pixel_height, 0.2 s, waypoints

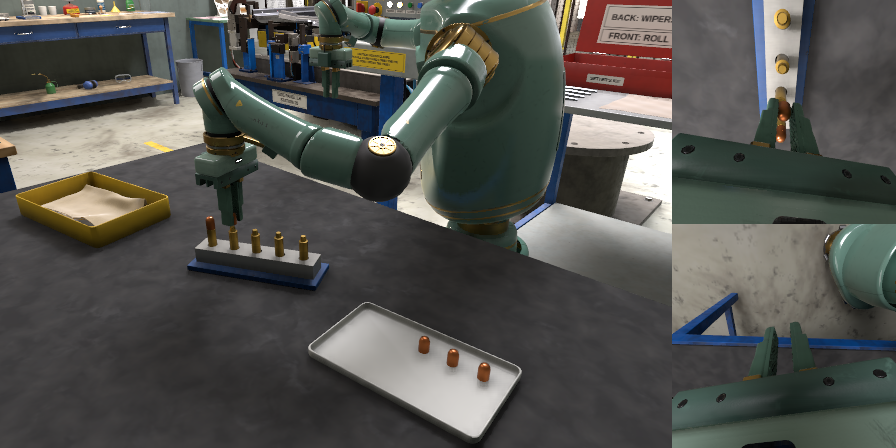R -16 292 1444, -1 100 0, 88 1 -48, 16. L -185 379 816, -1 100 -1, -46 -1 -89, 15. Base. Camera 486, 0 44 90, 100 0 0

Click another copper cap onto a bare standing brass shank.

R330092194 L231216103500500500485 B500500500
